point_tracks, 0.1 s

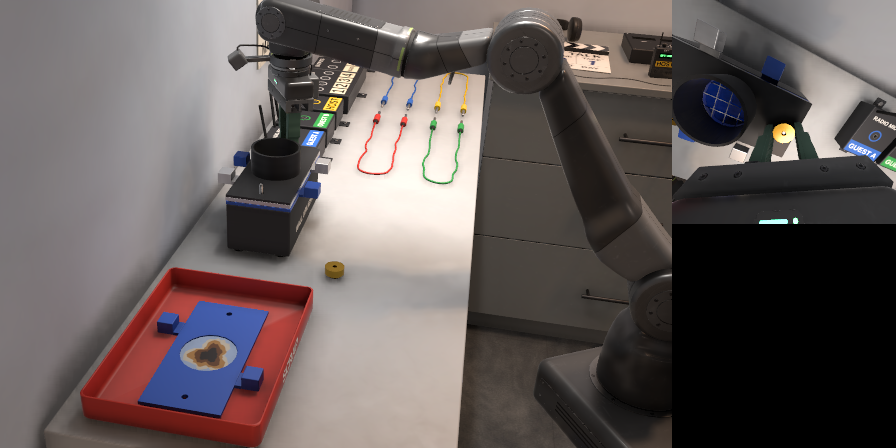R -79 -140 1317, -5 88 48, -33 -47 82, 29. Base. Camera 1483, 5 -87 -48
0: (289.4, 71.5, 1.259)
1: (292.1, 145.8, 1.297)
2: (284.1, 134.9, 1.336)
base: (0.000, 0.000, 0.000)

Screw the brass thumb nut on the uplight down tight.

0: (289.0, 72.1, 1.259)
1: (287.2, 143.2, 1.308)
2: (288.3, 138.6, 1.325)
